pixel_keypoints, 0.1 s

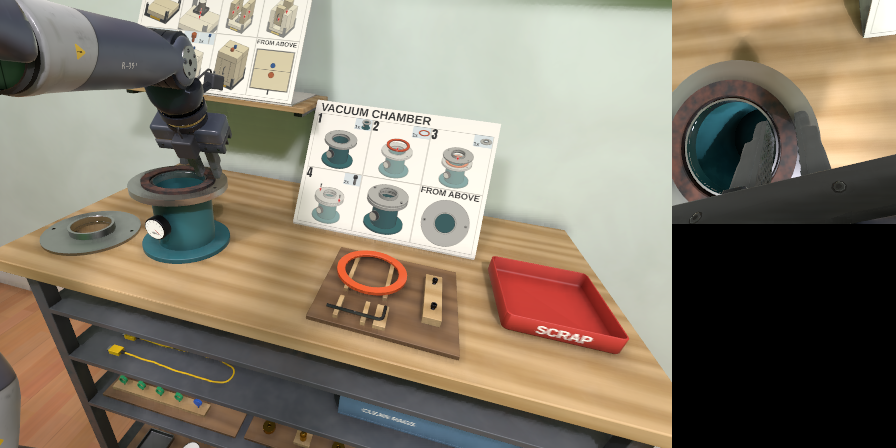R -240 -102 646, -4 53 85, 100 10 -1, 22. Base. Camera 405, 8 -87 -48

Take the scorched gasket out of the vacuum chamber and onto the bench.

R353349508362420507383423507 B500500500
